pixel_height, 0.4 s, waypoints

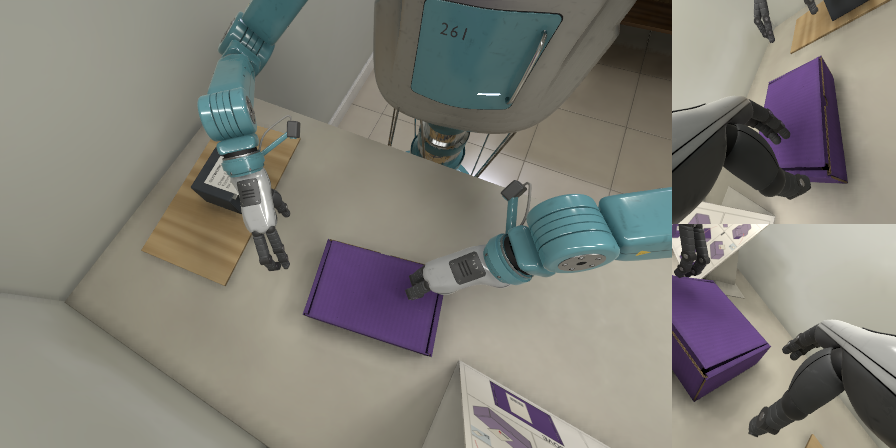R -149 511 182, 14 98 -17, 4 -18 -98, 93, tips 15 -7 124, 21 101 126, 4 101 125. L 123 534 99, 3 100 1, 97 -4 26, 56, tips 15 -11 124, 21 -81 125, 4 -84 125. Base. Camera 657, -10 93 37, 99 10 0

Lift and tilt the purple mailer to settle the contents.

R286244132506515494500t500500500i500500500m500500500 L450289124505465507501t500500500i500498500m500500500 B499500500
